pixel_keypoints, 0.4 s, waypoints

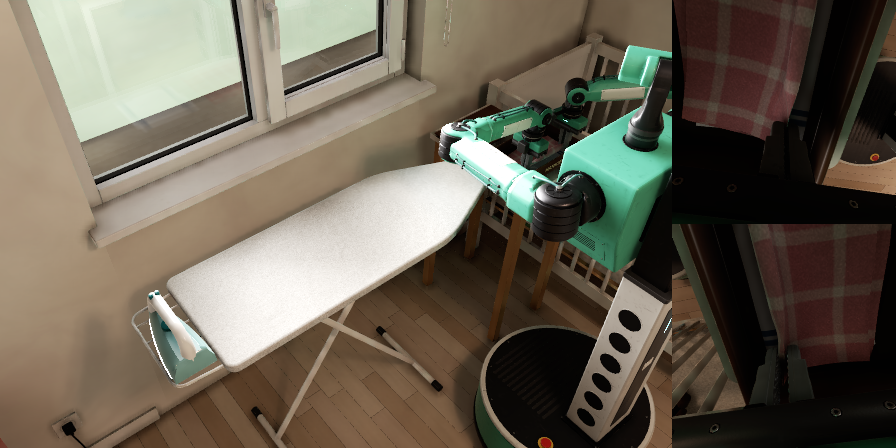R 799 -283 2202, 4 73 68, -60 -53 60, 8. L 638 -195 2118, 2 74 67, 59 53 -60, 2. Base. Camera 1356, -3 -73 -68

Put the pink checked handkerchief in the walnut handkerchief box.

R732335500731383497719374503 L693369500693418496681407504 B500500500
